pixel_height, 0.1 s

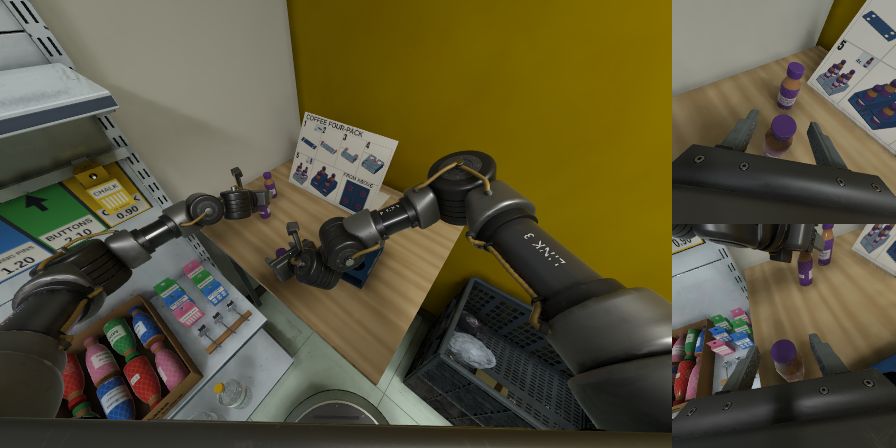R -155 516 371, -57 56 60, 73 0 69, 68. L -275 516 628, -3 53 85, 100 0 3, 68. Base. Head 1 47. Camera 619, 0 73 68, 100 0 0

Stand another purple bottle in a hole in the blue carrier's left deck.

R280252103500500500460 L258194103500500500460 B500500500
